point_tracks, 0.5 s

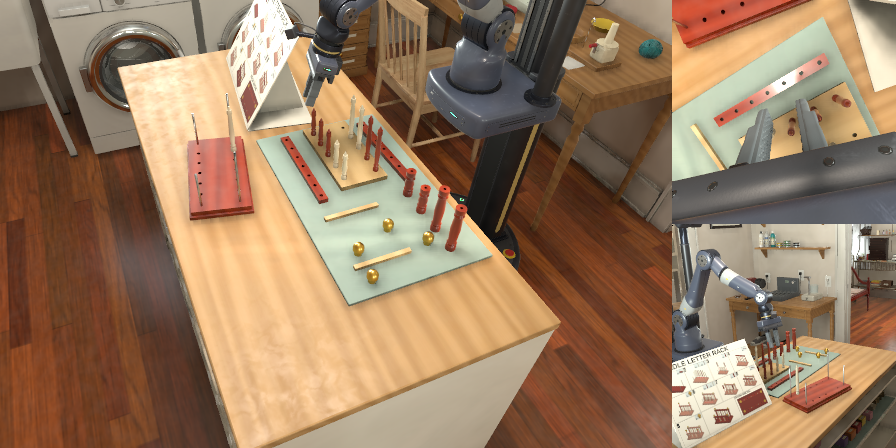R -64 -306 1279, -33 70 64, -18 -71 68, 28. Base. Camera 891, 4 -70 -71
0: (323.9, 50.7, 1.203)
1: (309.9, 101.3, 1.263)
2: (306.9, 90.6, 1.295)
base: (0.000, 0.000, 0.000)

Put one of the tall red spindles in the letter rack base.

0: (378.0, 57.2, 1.209)
1: (360.5, 106.8, 1.269)
2: (356.5, 95.9, 1.302)
